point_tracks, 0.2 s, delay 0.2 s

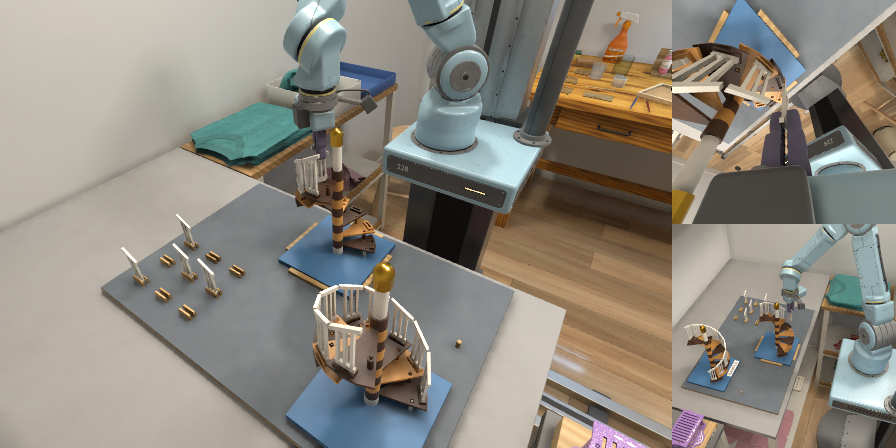R -30 -138 716, 2 78 63, -38 -58 72, 3. Base. Camera 566, -1 -77 -64
0: (316.3, 86.6, 0.641)
1: (321.6, 153.0, 0.708)
2: (317.2, 147.6, 0.725)
base: (0.000, 0.000, 0.000)

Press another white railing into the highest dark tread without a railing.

0: (318.6, 95.5, 0.640)
1: (323.6, 160.7, 0.708)
2: (319.4, 156.1, 0.722)
